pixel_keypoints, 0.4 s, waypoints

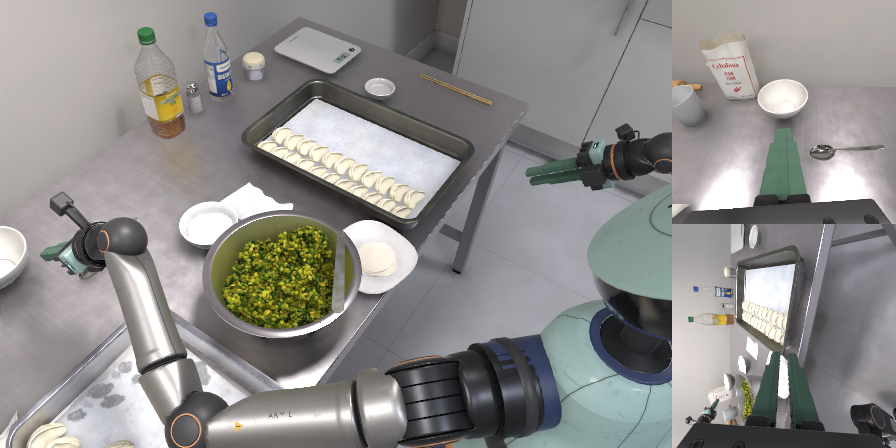R 383 -92 1087, -70 10 71, 51 76 40, 10. L -485 50 959, -78 12 62, 39 -68 62, 0. Camera 1687, 3 -66 -75

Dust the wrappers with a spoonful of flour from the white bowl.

R760411500 L263509509234508513223522511
